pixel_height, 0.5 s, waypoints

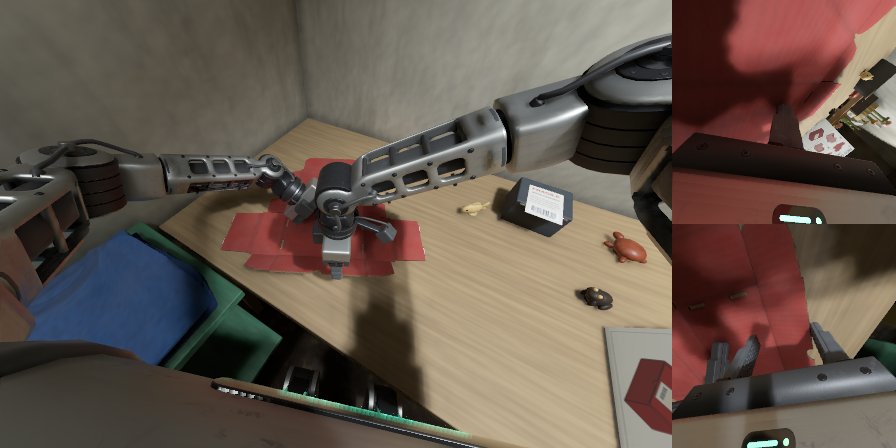R 4 431 246, 1 100 4, -7 4 -100, 71. L -3 462 365, 73 65 -21, 68 -70 21, 0. Base. Head 10 52. Camera 479, 0 79 62, 100 0 0

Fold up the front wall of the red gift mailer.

R339232077502501500499 L333226007498501502500 B500500500
